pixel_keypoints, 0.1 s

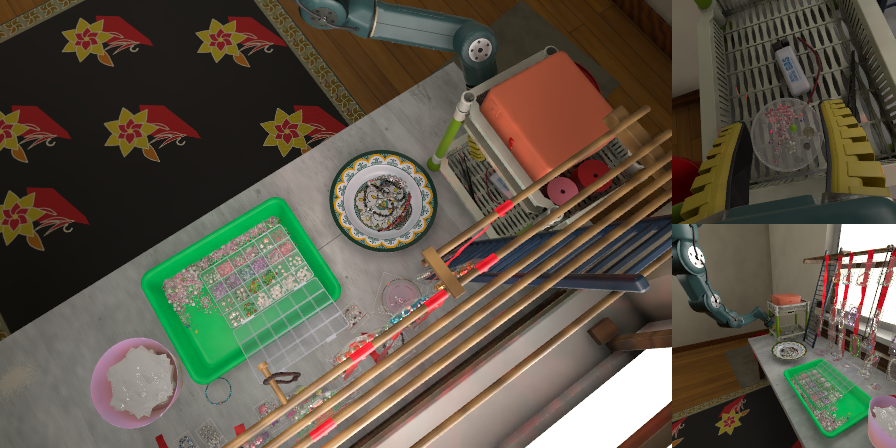R 341 -161 1078, 33 76 55, -86 49 -16, 63. Base. Camera 1048, 2 -28 -96

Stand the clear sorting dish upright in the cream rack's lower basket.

R645320519668380517641405518 B500500500
